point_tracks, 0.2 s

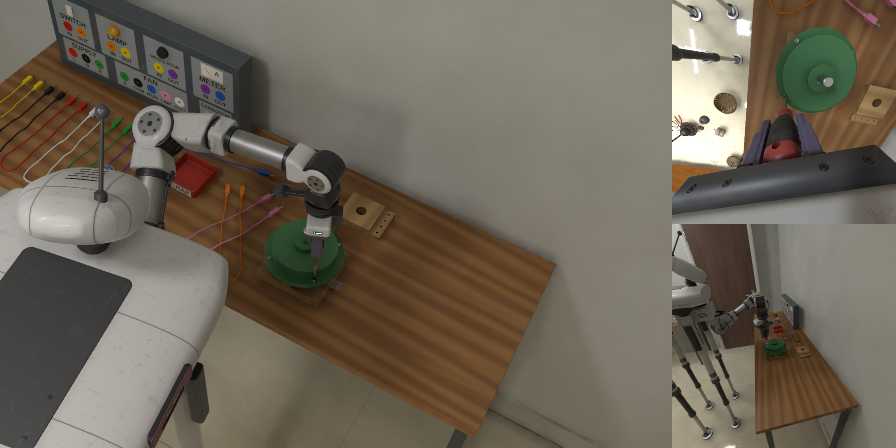R -39 40 1699, -8 62 78, 8 -78 62, 33. Base. Camera 1569, 8 -62 -78
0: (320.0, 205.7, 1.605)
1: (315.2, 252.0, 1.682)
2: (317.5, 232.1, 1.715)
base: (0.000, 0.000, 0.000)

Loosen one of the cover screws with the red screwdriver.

0: (321.1, 207.2, 1.609)
1: (319.4, 247.2, 1.697)
2: (315.4, 240.1, 1.708)
